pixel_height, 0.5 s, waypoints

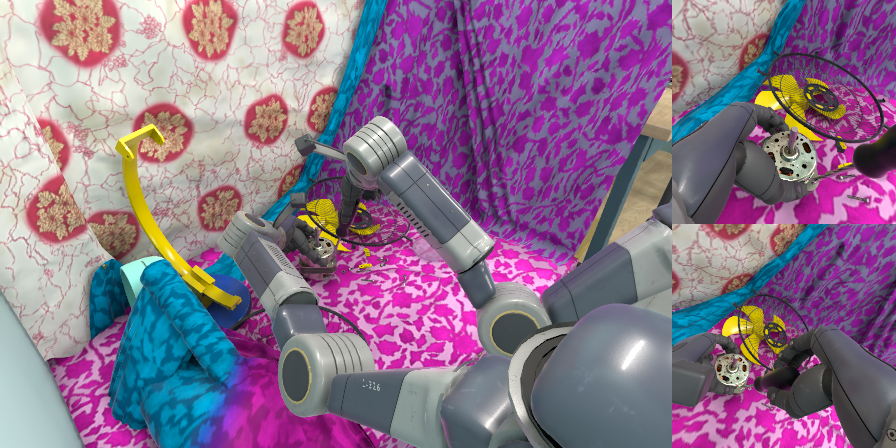R 16 485 706, -19 98 8, 17 -5 98, 20, tips 17 28 124, 24 63 125, 6 63 125, -10 43 56, -21 38 54. L -53 615 754, 62 77 18, 28 0 -96, 68, tips 16 -5 125, 24 -88 126, 6 -89 125, -10 -43 56, -22 -41 51. Camera 675, -1 59 81, 100 2 0

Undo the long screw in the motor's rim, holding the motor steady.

R331204192484524480485t499512496i499493498m500495498r500500499l501500500 L315248060500500500485t504457491i498521498m500522495r500501500l500500500
